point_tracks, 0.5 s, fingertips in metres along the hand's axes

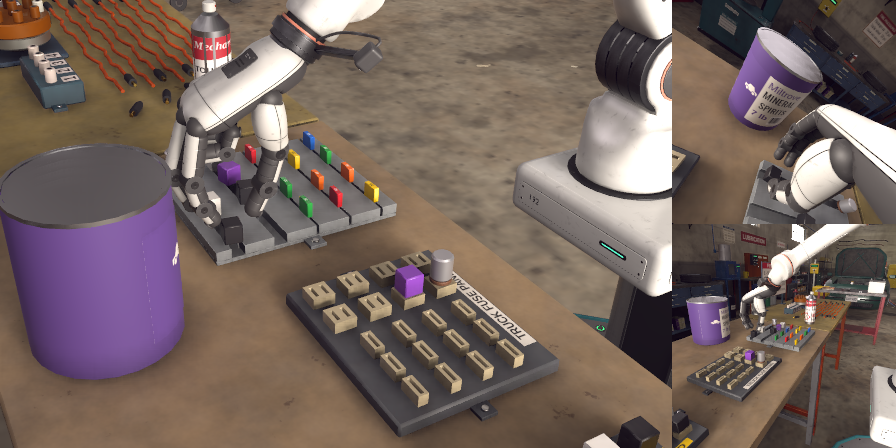R -122 -23 962, -6 86 51, -93 13 -33, 31, tips 22 40 177, 33 92 178, 9 92 178, -14 57 94, -31 55 84. Base. Camera 532, 2 -85 -52
0: (230.1, 107.9, 0.901)
1: (251.5, 200.6, 0.971)
2: (209.2, 205.9, 0.954)
3 thumb: (0.022, 0.040, 0.177)
4 index: (0.033, 0.092, 0.178)
5 middle: (0.009, 0.092, 0.178)
6 ring: (-0.014, 0.057, 0.094)
7 little: (-0.031, 0.055, 0.084)
base: (0.000, 0.000, 0.000)

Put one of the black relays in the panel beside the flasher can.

0: (231.0, 114.1, 0.904)
1: (252.5, 206.2, 0.973)
2: (210.0, 211.3, 0.957)
6 ring: (-0.014, 0.057, 0.093)
7 little: (-0.030, 0.055, 0.084)
